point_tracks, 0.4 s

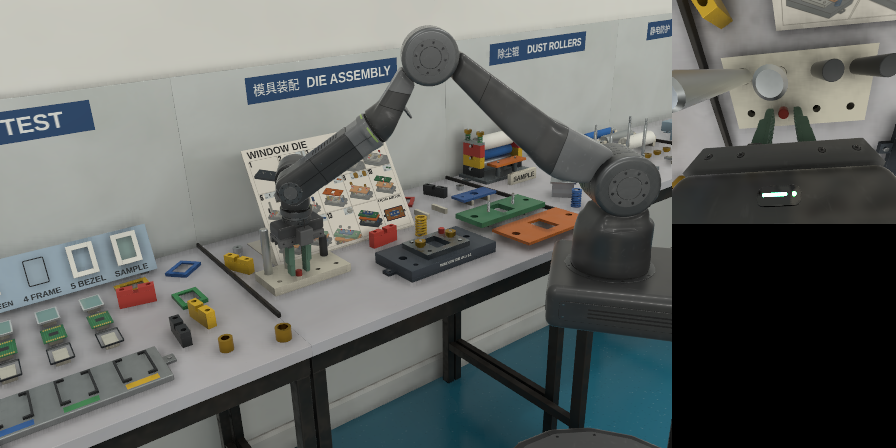R -84 98 1341, 1 90 44, 84 -24 48, 27. Base. Camera 600, -7 -93 -35
0: (295.6, 218.6, 1.289)
1: (288.7, 269.4, 1.330)
2: (306.9, 263.5, 1.352)
base: (0.000, 0.000, 0.000)

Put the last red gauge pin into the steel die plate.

0: (295.9, 220.8, 1.290)
1: (294.3, 269.7, 1.337)
2: (302.1, 267.2, 1.347)
